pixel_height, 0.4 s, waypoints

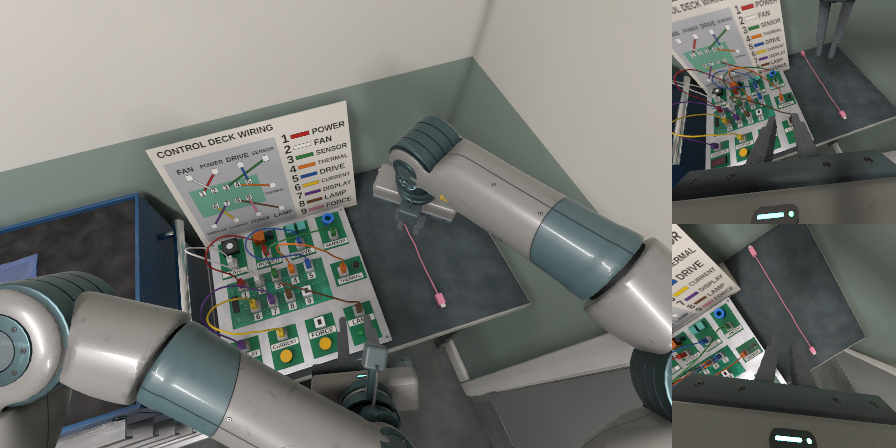R 113 593 330, 7 99 15, 92 0 -40, 19. L 3 586 136, -6 71 71, 100 0 8, 29. Base. Camera 805, -4 87 49, 100 5 0

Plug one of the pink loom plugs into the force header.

R399195171535464491503 L370293250501529499504 B500500500
